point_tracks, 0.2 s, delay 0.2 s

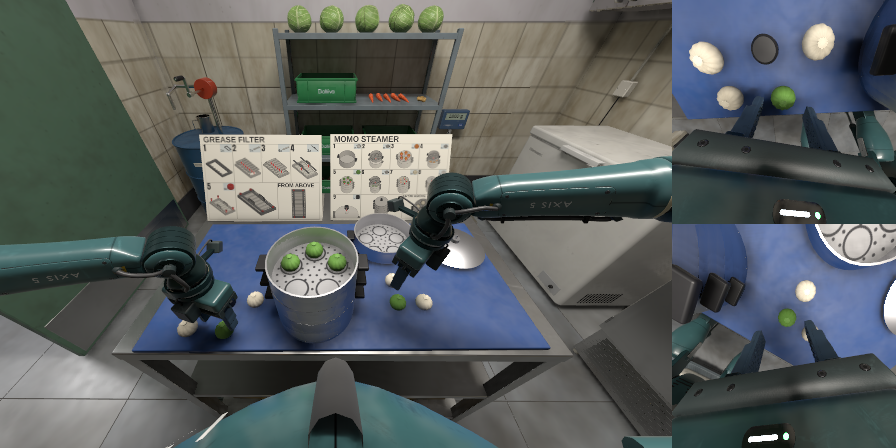R 148 108 483, -11 70 70, 68 -46 57, 56. L -247 200 471, 0 76 65, 96 18 -21, 56. Base. Head 0 40. Camera 525, 0 -77 -64
0: (425.3, 236.4, 0.398)
1: (394.2, 284.1, 0.461)
2: (412.3, 263.2, 0.504)
10: (194.4, 285.1, 0.393)
11: (233.3, 323.1, 0.463)
12: (202.5, 313.3, 0.479)
base: (0.000, 0.000, 0.000)
head: (-0.001, 0.698)

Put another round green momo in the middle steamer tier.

0: (419.5, 259.0, 0.434)
1: (391.2, 300.1, 0.498)
2: (408.4, 279.2, 0.541)
10: (194.4, 285.1, 0.394)
11: (233.2, 323.1, 0.464)
12: (202.4, 313.3, 0.480)
